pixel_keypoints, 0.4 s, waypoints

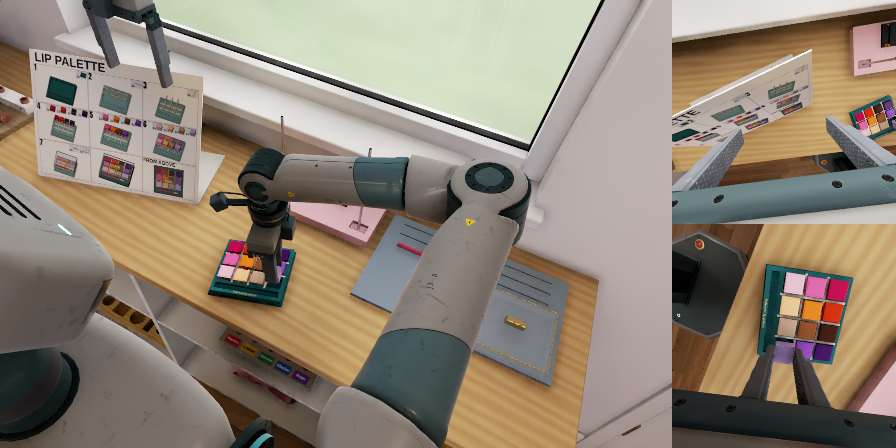R -127 93 903, -6 66 75, 16 -74 65, 28. L -398 -311 894, -6 65 75, 89 38 -26, 128. Base. Camera 813, 6 -65 -76

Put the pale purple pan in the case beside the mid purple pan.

R434514506436576516438563496 L285179499332285500276254500 B499500500
